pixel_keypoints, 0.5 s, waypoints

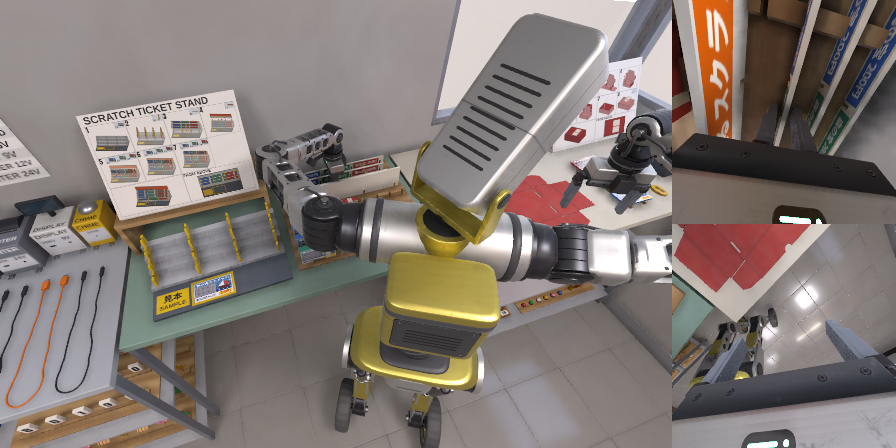R 610 -45 780, 3 66 75, 98 13 -16, 110. L -7 -154 1226, 3 66 75, -30 -71 64, 20. Base. Camera 852, -3 -66 -75

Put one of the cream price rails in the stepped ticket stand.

R785411500 L496398501497434497498440505 B500500500
